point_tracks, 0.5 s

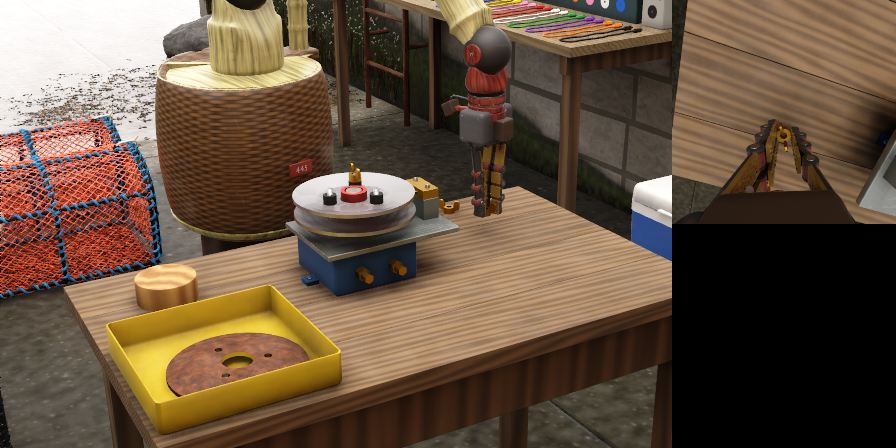R 267 -36 1854, 4 93 37, -69 29 -66, 18. Base. Camera 727, -4 -93 -37
0: (484.9, 138.5, 1.810)
1: (490.4, 199.8, 1.867)
2: (477.7, 205.8, 1.842)
base: (0.000, 0.000, 0.000)

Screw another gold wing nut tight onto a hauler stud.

0: (485.1, 105.0, 1.788)
1: (486.8, 169.3, 1.839)
2: (481.7, 172.5, 1.824)
